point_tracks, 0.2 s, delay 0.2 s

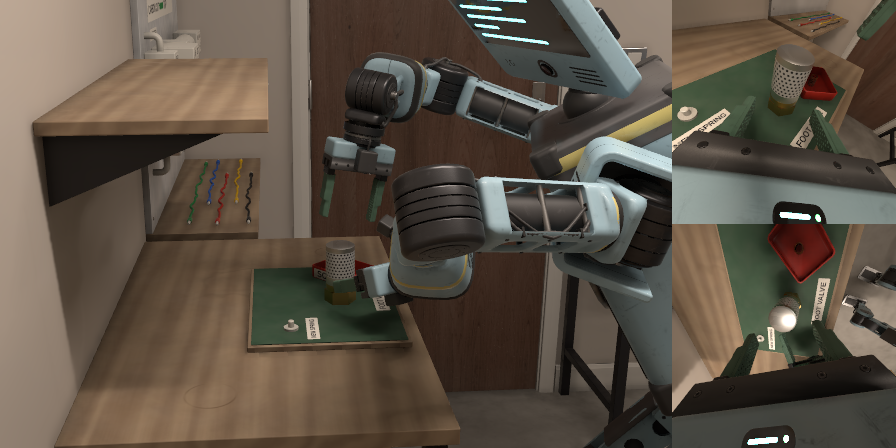R 21 -21 1451, -18 96 22, 93 10 36, 76. L 42 97 1429, -54 14 83, 82 -17 55, 76. Base. Camera 1423, 0 -96 -29
0: (360.4, 142.0, 1.425)
1: (321.2, 207.7, 1.434)
2: (372.9, 213.3, 1.468)
10: (402.2, 274.0, 1.329)
11: (381.9, 274.4, 1.456)
12: (336.4, 286.1, 1.403)
base: (0.000, 0.000, 0.000)

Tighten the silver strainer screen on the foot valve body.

0: (383.5, 131.8, 1.434)
1: (332.5, 188.1, 1.431)
2: (380.6, 205.6, 1.468)
10: (410.3, 270.1, 1.311)
11: (389.1, 270.9, 1.437)
12: (343.2, 282.6, 1.384)
